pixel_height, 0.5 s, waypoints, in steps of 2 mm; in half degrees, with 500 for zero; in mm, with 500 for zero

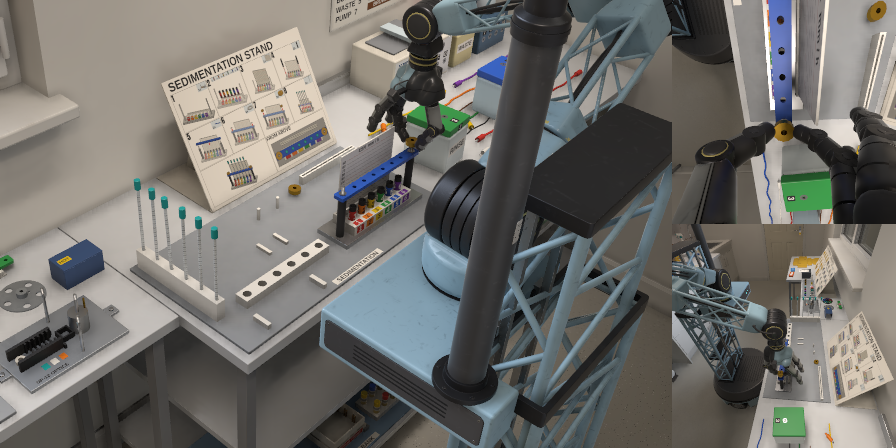R 229 1007 1655, 0 100 0, -70 0 71, 22, tips 0 -24 176, 30 95 177, 0 22 178, -30 95 176. Camera 1952, 4 60 80, 100 -6 0

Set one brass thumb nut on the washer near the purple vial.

R411139468500499500486t500511497i500501499m500484494r500500500
